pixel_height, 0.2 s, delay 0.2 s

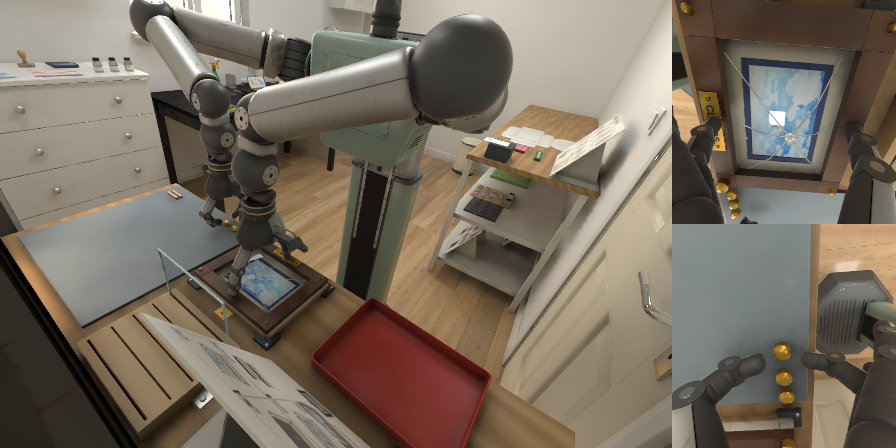R -241 476 678, 0 100 1, 60 0 80, 32, tips 0 -27 130, 23 90 139, 0 23 131, -23 90 139. L -105 447 468, 1 100 2, -60 3 -80, 126, tips 0 73 145, 23 -103 129, 0 -72 147, -23 -101 131. Base. Camera 498, 6 56 83, 99 -11 0

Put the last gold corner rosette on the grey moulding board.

R231210066500510500499t500500500i500512491m500501499r500512491 L262273040499500500486t500490504i500500500m500522505r500497497 B500500500
